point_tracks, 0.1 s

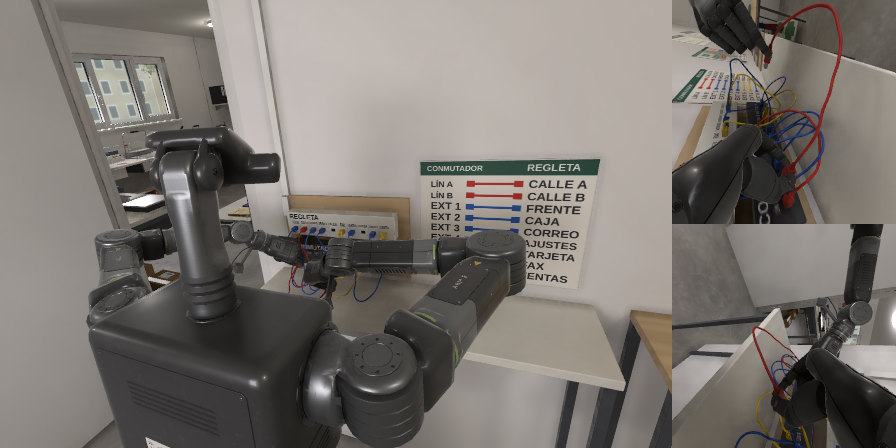R -23 173 938, 33 48 82, -92 -5 40, 2, tips 19 36 124, 16 60 125, 7 45 62, -10 43 55, -22 42 50. L -127 131 1127, 34 45 83, -91 -6 40, 3, tips 16 -34 124, 16 -59 125, 7 -45 63, -10 -43 56, -22 -42 51. Base. Camera 1456, -10 -93 -36
0: (309.7, 270.0, 0.840)
1: (330.4, 286.5, 0.933)
2: (323.1, 285.5, 0.942)
3: (0.019, 0.036, 0.124)
4: (0.016, 0.060, 0.125)
5: (0.007, 0.045, 0.062)
6: (-0.010, 0.043, 0.055)
7: (-0.022, 0.042, 0.050)
10: (279.2, 248.8, 1.027)
11: (293.4, 262.4, 1.131)
12: (299.3, 263.1, 1.122)
13: (0.016, -0.034, 0.124)
14: (0.016, -0.059, 0.125)
15: (0.007, -0.045, 0.063)
16: (-0.010, -0.043, 0.056)
17: (-0.022, -0.042, 0.051)
base: (0.000, 0.000, 0.000)

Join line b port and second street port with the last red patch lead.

0: (309.7, 269.6, 0.839)
1: (329.9, 286.0, 0.933)
2: (323.3, 285.0, 0.941)
3: (0.018, 0.048, 0.120)
4: (0.018, 0.048, 0.121)
5: (0.007, 0.045, 0.063)
6: (-0.010, 0.044, 0.055)
7: (-0.022, 0.042, 0.051)
10: (282.8, 248.0, 1.042)
11: (296.9, 261.3, 1.146)
12: (302.1, 261.9, 1.138)
13: (0.017, -0.045, 0.121)
14: (0.018, -0.047, 0.121)
16: (-0.010, -0.044, 0.056)
